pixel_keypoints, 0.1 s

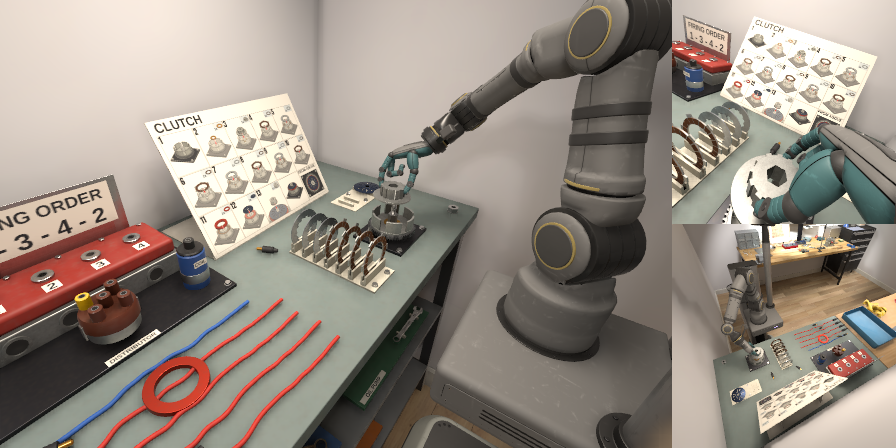R 131 -86 781, -27 96 11, -84 -29 45, 31, tips 13 10 105, 13 69 106, 5 38 53. Base. Camera 452, 3 -86 -51

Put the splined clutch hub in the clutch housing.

R575372514567452521552446514t501513499i501487499m500500500
